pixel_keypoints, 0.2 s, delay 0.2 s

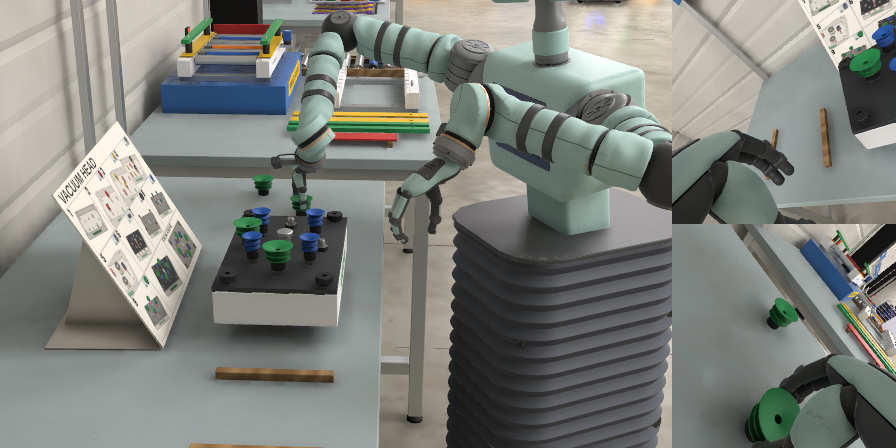R -76 -49 2076, 0 93 37, -16 -36 92, 38, tips 13 13 105, 20 64 106, 5 64 106. L 121 10 1420, 0 93 37, 85 -19 49, 43, tips 13 -11 104, 20 -67 105, 5 -67 105. Base. Camera 750, 0 -93 -37

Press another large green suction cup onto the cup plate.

R464386497465468502463461492t501520495i499487498m500489497 L582395500597503501560516499t500500500i500500500m500500500 B500500500
